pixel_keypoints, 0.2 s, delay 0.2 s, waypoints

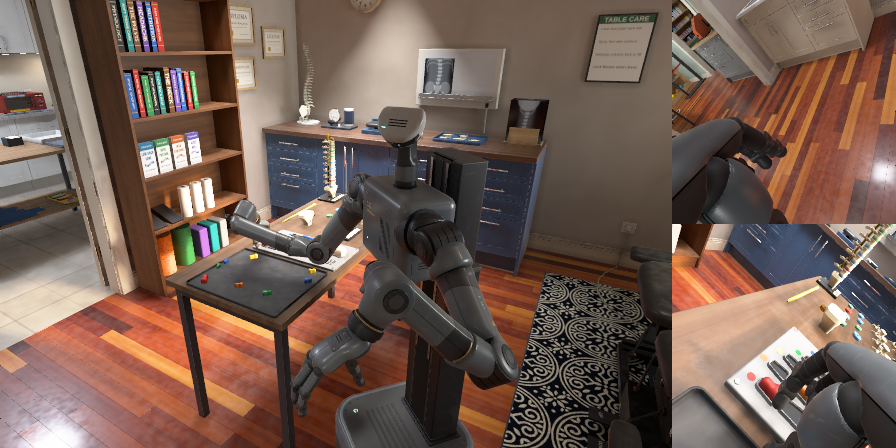R -331 77 1782, 2 90 43, 33 -42 85, 17, tips 16 23 123, 26 70 125, 6 44 74, -13 40 66. L -12 301 754, 1 92 39, 95 -13 29, 96, tips 17 13 122, 29 -106 123, 6 -107 125, -18 -107 121. Base. Camera 833, -1 -92 -39

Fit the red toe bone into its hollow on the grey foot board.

R405497466407539465407533466t500500500i500500500m500500500r500500499 L492663500522731500462754501 B500500500
